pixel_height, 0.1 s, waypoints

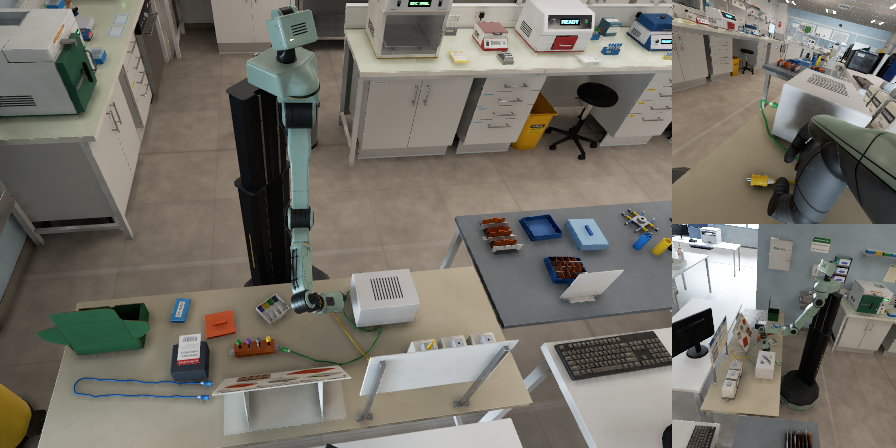R 63 1530 909, -7 94 33, 98 0 22, 14, tips 22 33 129, 23 80 131, 8 52 89, -13 48 80. Base. Camera 1571, 5 75 66, 100 -6 0

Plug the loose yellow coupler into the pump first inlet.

R325300026500500500501t500501500i500501500m499500500r500500500 B500500500
